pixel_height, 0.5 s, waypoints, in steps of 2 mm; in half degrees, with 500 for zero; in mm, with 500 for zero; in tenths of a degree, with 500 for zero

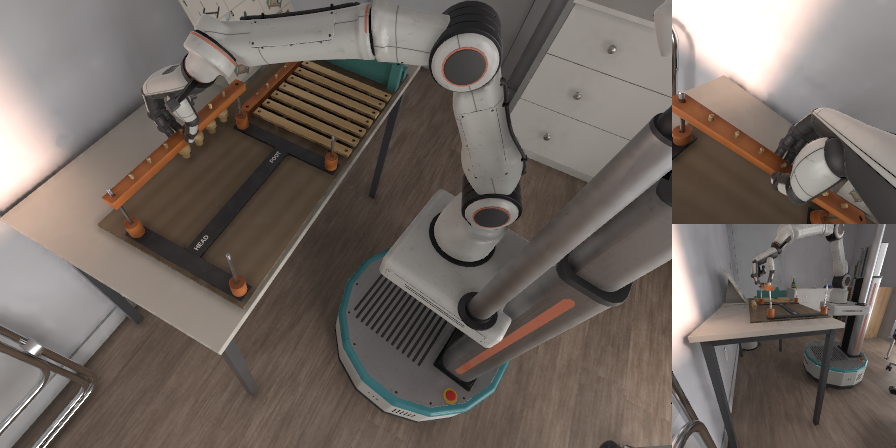R -307 673 660, -2 100 0, -88 -2 47, 24, tips 21 43 176, 33 88 178, 8 88 177, -14 61 80, -31 60 72. Base. Camera 1617, 7 84 54, 100 -8 0

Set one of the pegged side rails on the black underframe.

R181135467500500500485t503532488i498483494m500484493r500500500l500500500
